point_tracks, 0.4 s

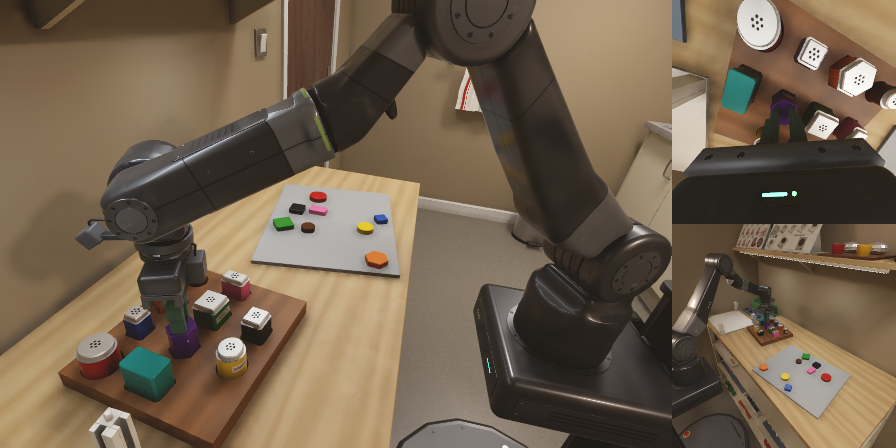R -229 140 541, -8 86 50, -17 -50 85, 13. Camera 497, 8 -86 -50
0: (166.1, 251.2, 0.481)
1: (176.4, 327.2, 0.527)
2: (180.5, 310.9, 0.555)

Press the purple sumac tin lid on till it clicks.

0: (169.2, 261.2, 0.489)
1: (179.0, 335.2, 0.535)
2: (183.0, 318.7, 0.563)
